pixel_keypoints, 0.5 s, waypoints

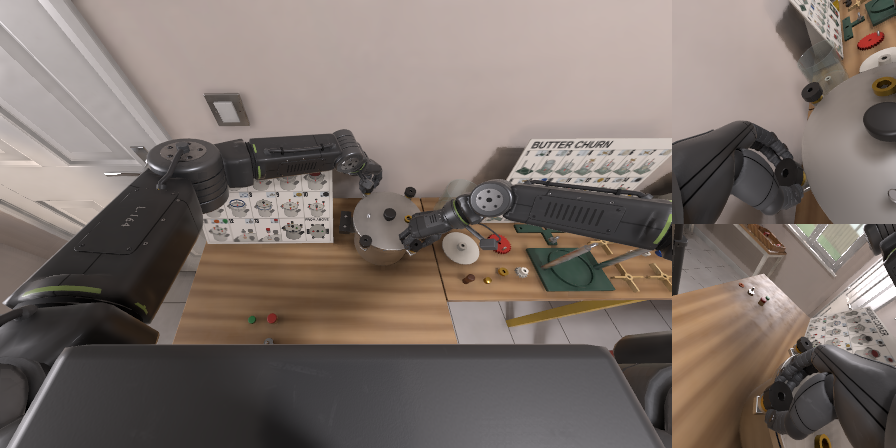R 204 52 571, 2 53 85, -100 -1 3, 25, tips 13 21 104, 20 60 105, 5 59 105, -8 34 52, -17 33 47. L 96 -109 670, -2 54 84, -76 54 -36, 25, tips 13 -22 104, 20 -60 105, 5 -60 105, -8 -34 52, -17 -33 47. Base. Head 0 58. Camera 678, 0 -53 -85

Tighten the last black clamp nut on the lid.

R596491497585535488572523507t500500500i500500500m500500500r500500500l500500499 L537396499525444512537442490t500500500i500500500m500500500r500500500l500500499 B500500500
